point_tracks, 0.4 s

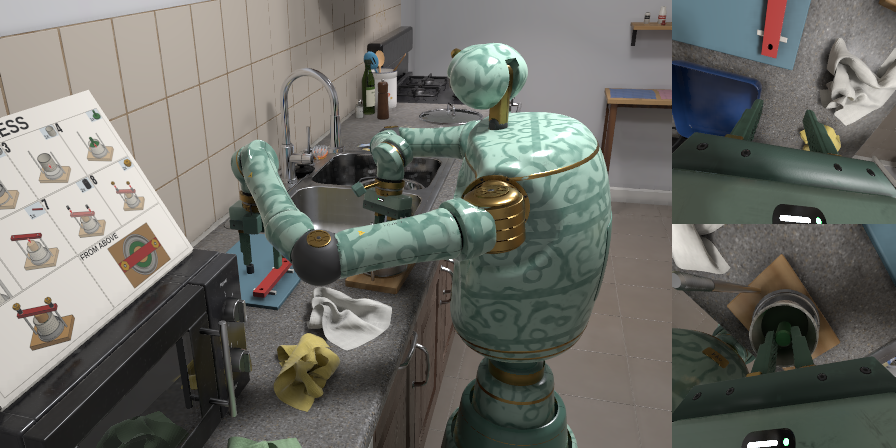R 111 43 1530, -8 96 27, -69 -26 68, 21. L -151 74 1338, 3 92 39, 95 9 -29, 57. Base. Camera 726, -4 -92 -39
0: (387.5, 192.0, 1.497)
1: (388.5, 243.8, 1.516)
2: (375.8, 239.0, 1.544)
10: (257.3, 204.8, 1.292)
11: (278.9, 261.0, 1.327)
12: (244.6, 257.1, 1.349)
base: (0.000, 0.000, 0.000)

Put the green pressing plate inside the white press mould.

0: (387.9, 192.2, 1.497)
1: (390.7, 244.7, 1.512)
2: (374.5, 238.6, 1.547)
10: (257.4, 204.7, 1.291)
11: (279.0, 261.0, 1.327)
12: (244.7, 257.0, 1.349)
